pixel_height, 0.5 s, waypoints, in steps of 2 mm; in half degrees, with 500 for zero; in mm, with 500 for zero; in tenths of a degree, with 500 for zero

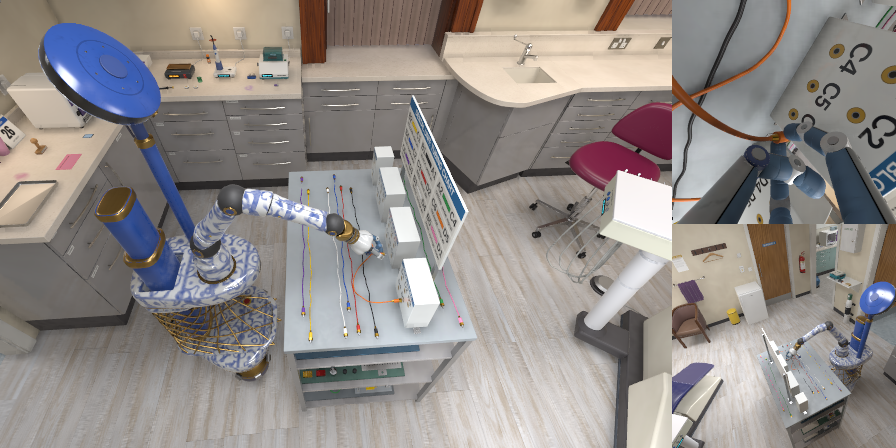R 181 992 718, 70 71 5, 71 -71 7, 18, tips 0 29 101, 10 2 146, -11 -1 145. Base. Camera 1968, 1 75 66, 100 -2 0

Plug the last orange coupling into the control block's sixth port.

R379252488500500500485t500499500i484496491m517500491
